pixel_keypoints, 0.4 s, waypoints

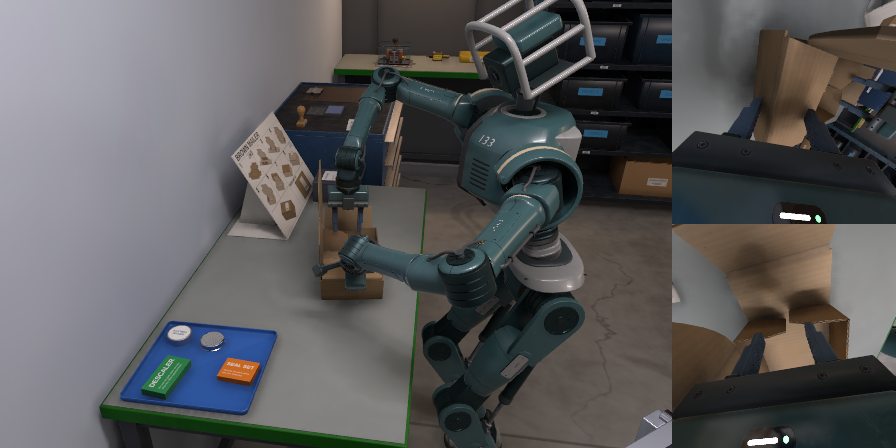R 32 7 1614, -1 87 50, 100 0 1, 56. L 45 126 1410, 1 31 95, -1 -95 31, 61. Base. Camera 863, -1 -88 -48

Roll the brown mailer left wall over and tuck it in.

R511449502496505502526505502 L519541525517562517517597508 B500500500
